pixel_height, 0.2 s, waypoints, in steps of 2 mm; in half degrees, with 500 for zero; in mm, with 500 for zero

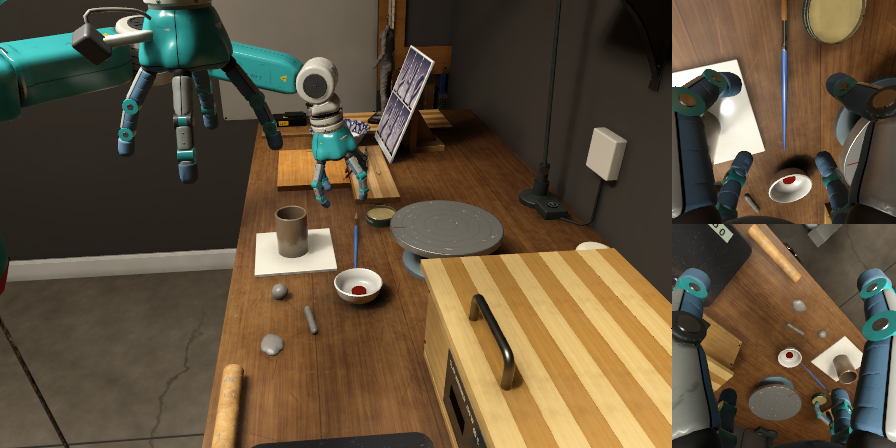R -138 178 494, 0 100 0, -7 0 100, 126, tips 0 -73 123, 72 0 123, 0 72 123, -72 0 123. L 7 431 910, 20 98 0, 73 -15 67, 84, tips 0 49 123, 49 0 123, 0 -48 123, -49 0 123. Camera 1339, -1 49 87, 100 2 0

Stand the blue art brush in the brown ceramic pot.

R200141580500500500500 L344191452500500500490t500491500i491500500m500508500r508500500
